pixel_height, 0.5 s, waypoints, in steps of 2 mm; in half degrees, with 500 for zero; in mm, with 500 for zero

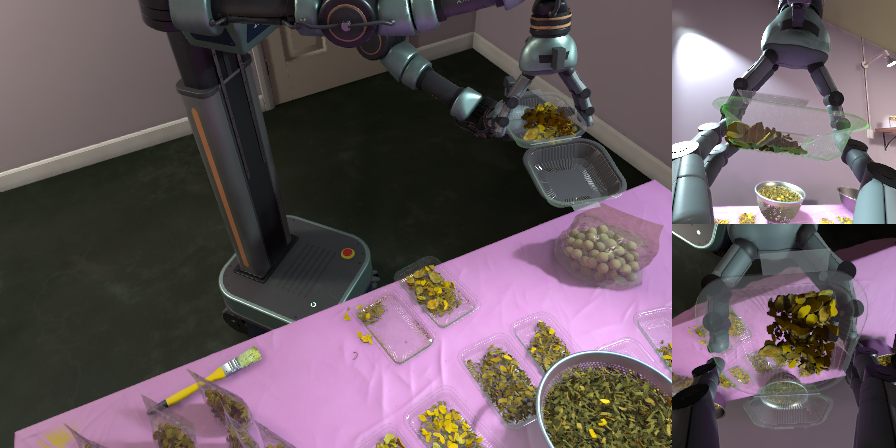R 302 553 759, 3 97 -25, 99 0 11, 126, tips 0 -75 145, 12 75 146, -12 74 146. L 299 571 789, 14 -53 -84, -99 -8 -11, 105, tips 0 65 146, 12 -60 147, -12 -54 147. Camera 1613, -7 71 70, 100 10 0

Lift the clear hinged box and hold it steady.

R542121530500500500491t500511504i500491503m500489504 L534120521500500500485t500489502i500508501m500505501
